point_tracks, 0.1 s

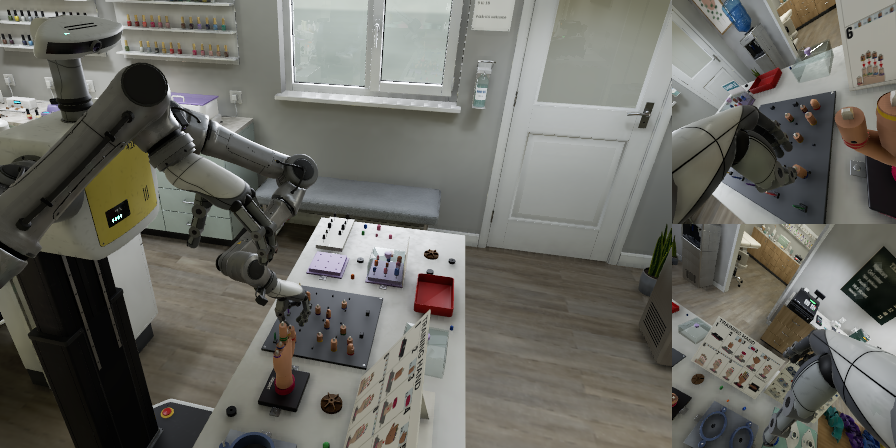R -159 30 715, -1 87 49, 97 13 -20, 104, tips 9 -10 133, 25 112 135, 7 113 135, -11 113 131. L -118 271 1291, -1 87 49, -89 21 -39, 23, tips 15 -31 134, 26 -71 135, 7 -70 135, -11 -43 71. Base. Camera 951, 1 -87 -49
0: (222.3, 169.6, 0.655)
1: (193.8, 236.8, 0.727)
2: (268.8, 248.0, 0.702)
3: (0.009, -0.010, 0.133)
4: (0.025, 0.112, 0.135)
5: (0.007, 0.113, 0.135)
6: (-0.011, 0.113, 0.131)
10: (290.7, 286.1, 1.232)
11: (284.9, 323.4, 1.283)
12: (299.5, 318.7, 1.300)
13: (0.015, -0.031, 0.134)
14: (0.026, -0.071, 0.135)
15: (0.007, -0.070, 0.135)
16: (-0.011, -0.043, 0.071)
base: (0.000, 0.000, 0.000)

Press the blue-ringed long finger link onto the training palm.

0: (222.3, 169.4, 0.656)
1: (193.9, 236.7, 0.727)
2: (268.8, 247.8, 0.702)
10: (289.7, 288.0, 1.240)
11: (284.0, 325.1, 1.290)
12: (298.4, 320.2, 1.308)
13: (0.016, -0.031, 0.134)
15: (0.007, -0.071, 0.135)
